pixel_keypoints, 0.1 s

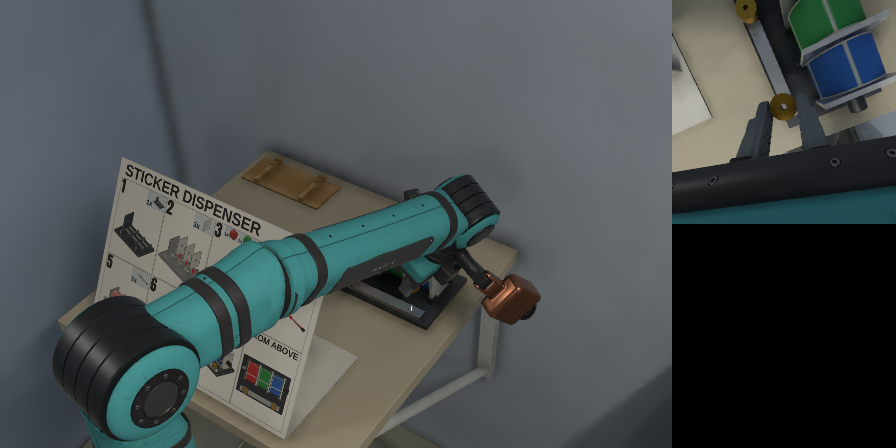R 125 95 1470, -23 50 83, 73 -47 49, 26. Base. Camera 1946, -5 -75 -65

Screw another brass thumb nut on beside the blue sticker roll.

R600535501571593505580584497 B500500500
